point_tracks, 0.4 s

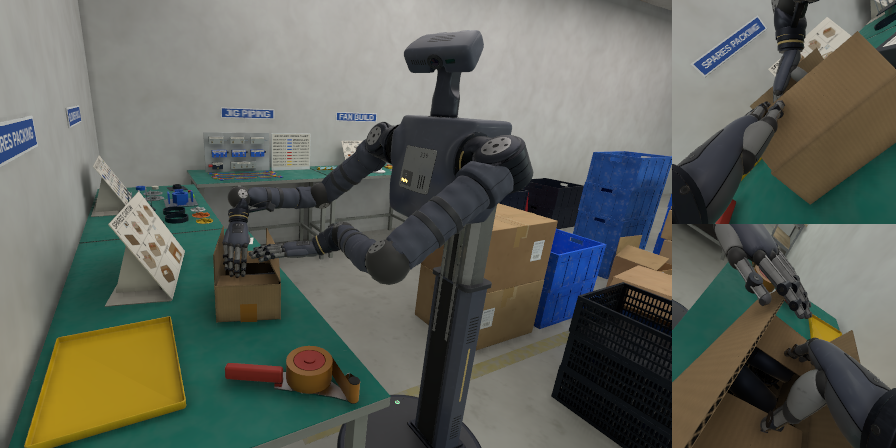R -296 131 1196, -6 95 30, 16 31 -94, 96, tips 15 -10 123, 20 104 125, 4 109 124, -13 110 120, -28 105 102. L -162 146 1136, -46 85 26, 89 43 17, 32, tips 56 -104 74, 26 -148 91, 4 -154 101, -17 -146 96, -40 -122 85. Base. Camera 625, 5 -95 -30
0: (240.9, 228.5, 1.160)
1: (242.9, 257.2, 1.251)
2: (240.2, 272.2, 1.142)
3: (0.015, -0.010, 0.123)
4: (0.020, 0.104, 0.125)
5: (0.004, 0.109, 0.124)
6: (-0.013, 0.110, 0.120)
7: (-0.028, 0.105, 0.102)
10: (298.6, 238.1, 1.105)
11: (289.1, 275.2, 1.140)
12: (273.2, 268.1, 1.131)
13: (0.056, -0.104, 0.074)
14: (0.026, -0.148, 0.091)
15: (0.004, -0.154, 0.101)
16: (-0.017, -0.146, 0.096)
17: (-0.040, -0.122, 0.085)
base: (0.000, 0.000, 0.000)

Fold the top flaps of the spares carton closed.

0: (239.6, 198.4, 1.140)
1: (242.0, 229.9, 1.230)
2: (239.1, 242.5, 1.121)
3: (0.016, -0.014, 0.122)
4: (0.021, 0.108, 0.123)
5: (0.004, 0.110, 0.124)
7: (-0.028, 0.107, 0.100)
10: (293.9, 244.8, 1.108)
11: (285.0, 281.6, 1.143)
12: (270.2, 275.4, 1.135)
14: (0.027, -0.141, 0.100)
15: (0.004, -0.153, 0.102)
16: (-0.018, -0.144, 0.098)
17: (-0.039, -0.123, 0.086)
